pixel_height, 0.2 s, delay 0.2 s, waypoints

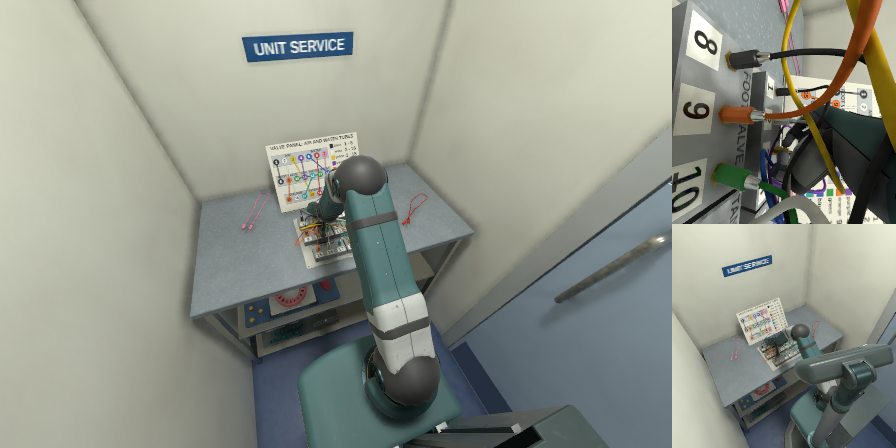R -60 697 714, 33 78 54, -84 -2 54, 0, tips 18 37 104, 19 61 106, 6 43 69. Base. Head -19 47. Camera 740, 0 73 68, 100 0 0

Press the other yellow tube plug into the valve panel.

R318207094500500500507t499493502i498504502m501500500 B499500500 E501500
